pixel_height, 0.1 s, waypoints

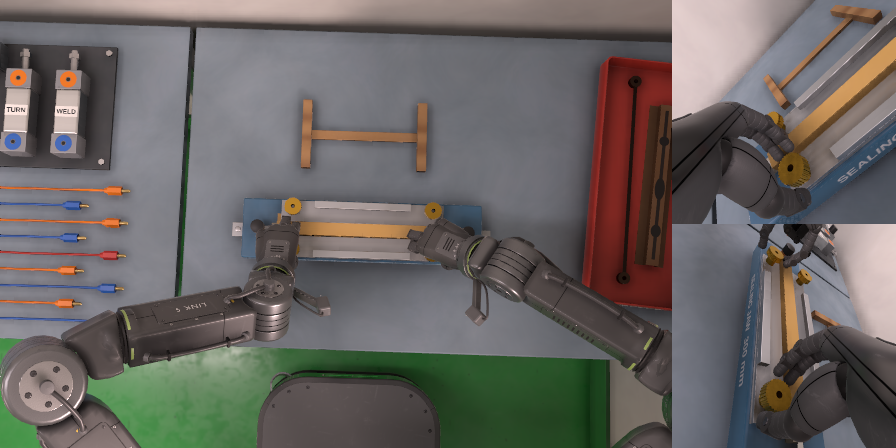R 152 1170 80, 2 100 -1, -87 2 49, 35, tips 13 16 105, 20 63 106, 5 63 105, -8 34 55, -18 33 50. L -79 1170 87, 0 100 -1, -7 -1 -100, 35, tips 13 -16 105, 20 -64 105, 5 -63 105, -8 -34 56, -18 -33 50. Base. Camera 1240, 0 99 11, 100 0 0

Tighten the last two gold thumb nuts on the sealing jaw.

R431252070500428502501t499500500i500499500m500500500r500500500l500500500 L289248071500430501501t501500500i500500500m500500500r500500499l499499499 B500500500
